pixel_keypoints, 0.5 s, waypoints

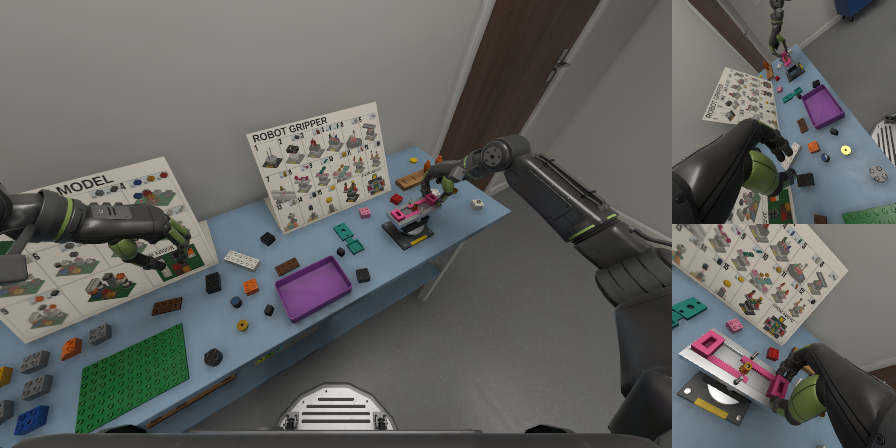R 278 -79 685, 1 65 76, -49 -66 57, 27, tips 16 26 124, 24 68 125, 6 68 125, -10 43 56, -22 42 51. L -299 64 427, -1 66 75, -77 48 -42, 17, tips 15 -31 124, 24 -63 125, 7 -63 125, -10 -40 66, -21 -39 59. Base. Head 0 49. Camera 1403, 0 -66 -75

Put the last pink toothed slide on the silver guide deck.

R609405500603467495588449505t499493500i500507500m500507500r500499502l500499501 L289483500324559503342544498t500500500i500500500m500500500r500500500l500500500 B500500500 E500500
